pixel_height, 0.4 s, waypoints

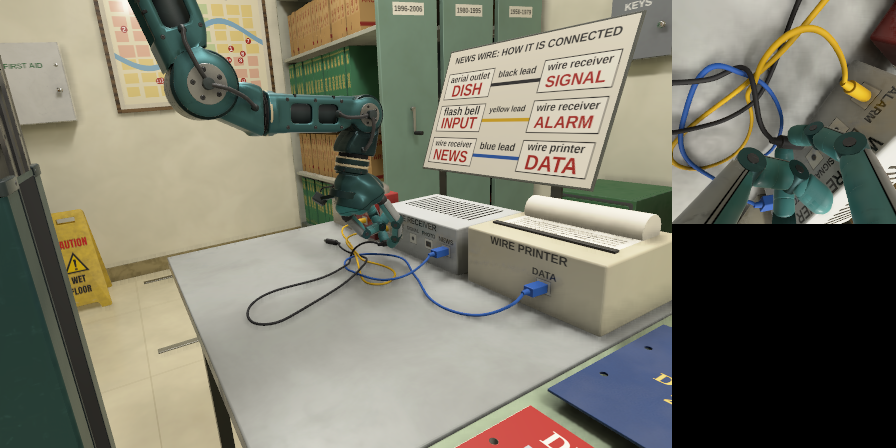R 71 257 757, 39 90 19, 81 -43 40, 20, tips 0 28 103, 11 7 150, -11 6 150. Base. Camera 298, -2 27 96, 100 8 0

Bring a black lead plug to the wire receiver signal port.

R391240045500500500485t500500500i486492491m514492491 B500500500
